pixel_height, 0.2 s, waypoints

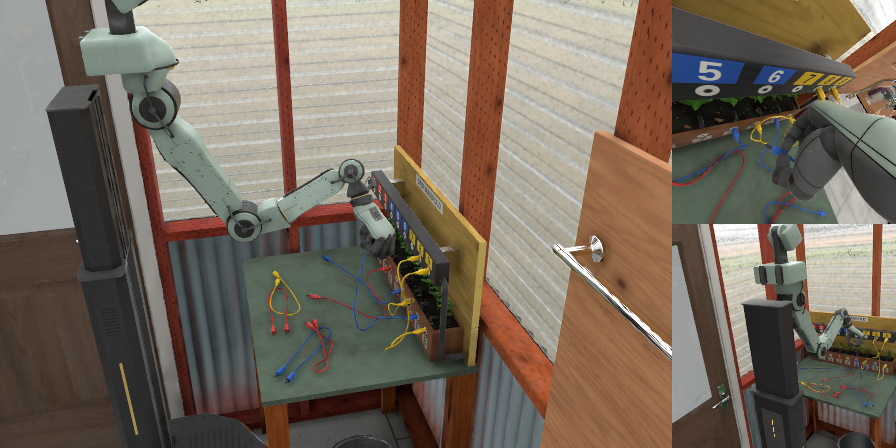R 89 898 1563, -19 98 4, 73 17 -66, 0, tips 23 42 129, 25 66 131, 8 54 77, -13 52 67. Base. Camera 1121, -1 45 89, 100 2 0

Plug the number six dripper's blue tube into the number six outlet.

R377250235505527484500t504523486i505478484m500500501r500500500 B500500500
